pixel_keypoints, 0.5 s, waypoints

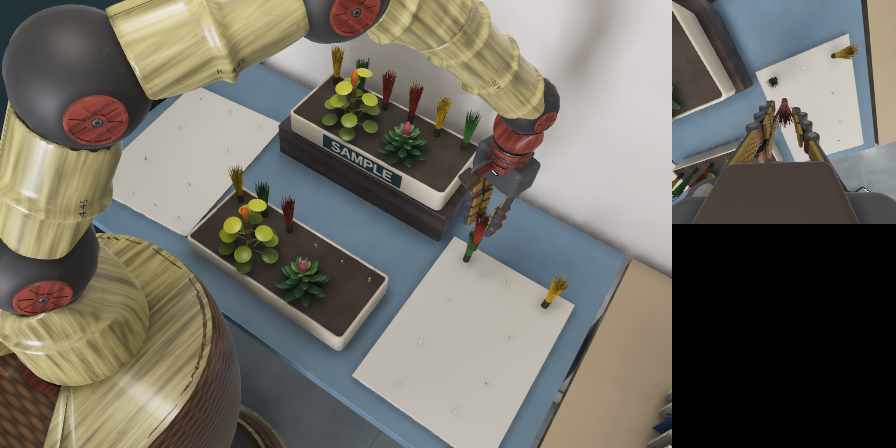R 265 -8 1046, -2 58 82, 59 67 -46, 27. Base. Camera 1053, 3 -58 -82

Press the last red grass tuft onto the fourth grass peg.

R547399495539459491543472501
